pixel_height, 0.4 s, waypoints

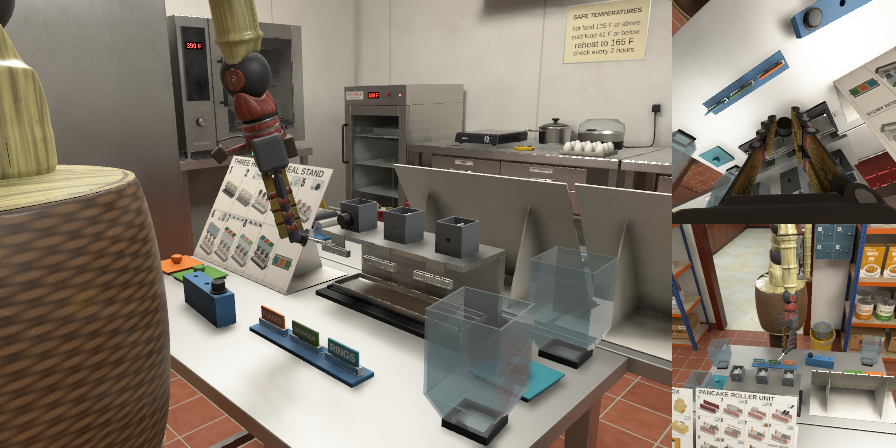R -87 239 929, 22 97 12, -24 -7 97, 24. Base. Camera 435, 0 24 97, 100 2 0

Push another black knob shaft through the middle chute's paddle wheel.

R328229199503458474491 B500500500
